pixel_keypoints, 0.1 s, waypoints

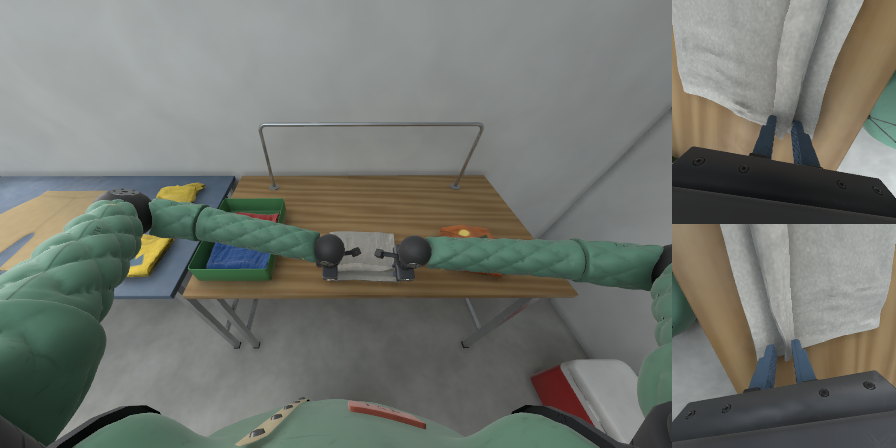R 216 166 807, -1 43 90, -1 -90 43, 22. L -19 163 814, 0 44 90, 1 90 -44, 22. Base. Head 0 46. Camera 729, 0 -69 -73

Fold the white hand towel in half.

R568553500559576500558559500 L493551500494574500494557500 B500500500 E501497
